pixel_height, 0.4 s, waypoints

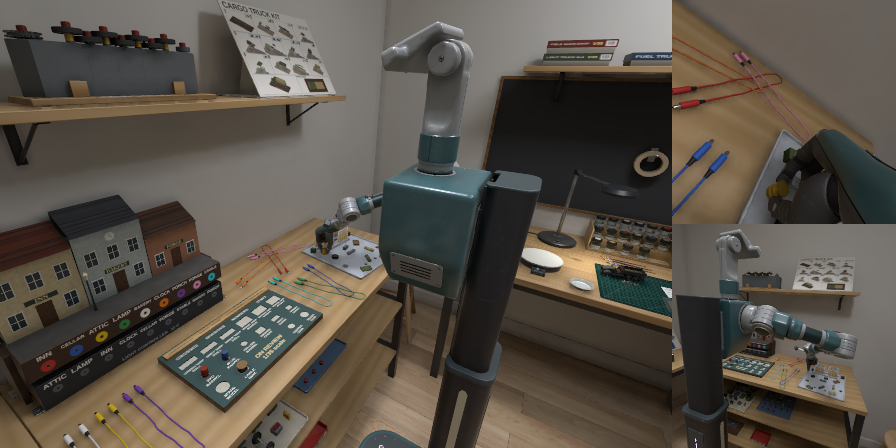R -32 629 1167, 0 100 0, -77 0 64, 5, tips 15 32 124, 16 60 126, 7 44 64, -10 43 57, -21 41 52. Base. Camera 680, 1 40 91, 100 -2 0

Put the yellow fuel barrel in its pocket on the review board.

R306262069500496500495t501508498i502491497m500500500r500500500l500500500 B500500500
